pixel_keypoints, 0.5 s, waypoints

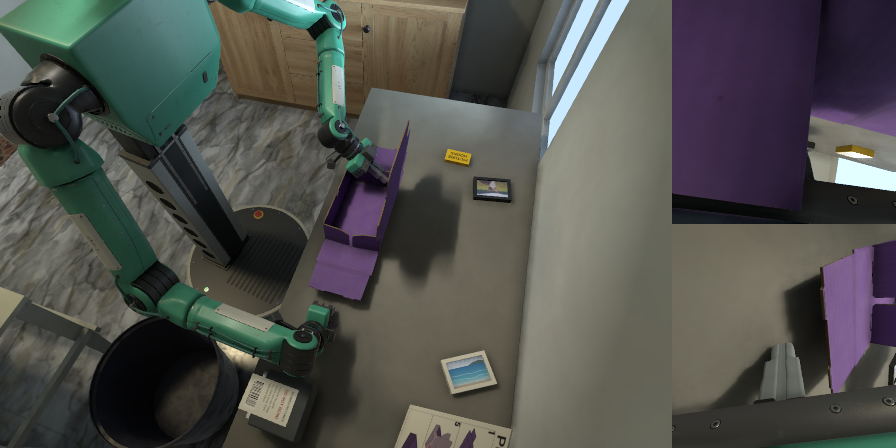R -16 222 1005, 29 -22 93, 16 -95 -27, 0. L 148 -139 1183, 75 58 32, 35 -76 55, 2. Base. Camera 1812, -9 -51 -85

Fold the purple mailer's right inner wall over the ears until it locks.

R481641516 L519394502549429500548434505 B500500500
